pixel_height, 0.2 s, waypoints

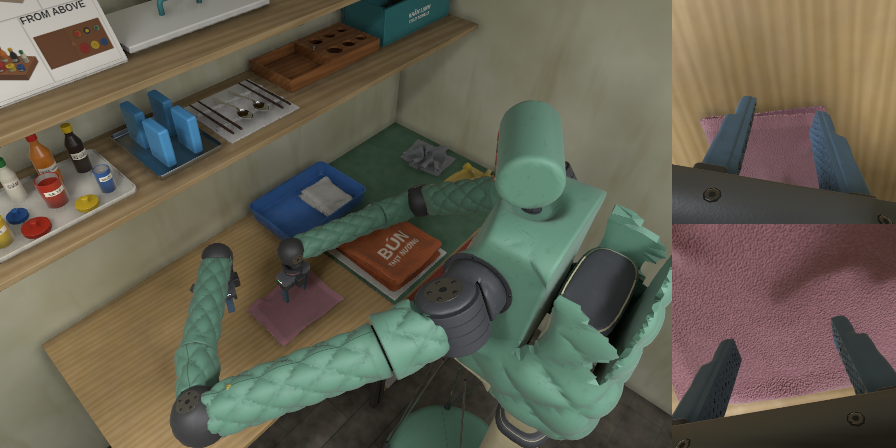R -138 1367 1038, 0 100 -1, 70 1 71, 69. L -330 1261 917, 1 100 -1, -41 1 91, 42. Base. Camera 1440, 0 71 71, 100 0 0

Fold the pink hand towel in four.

R294292068501501500500 L228302182501501501497 B500500500
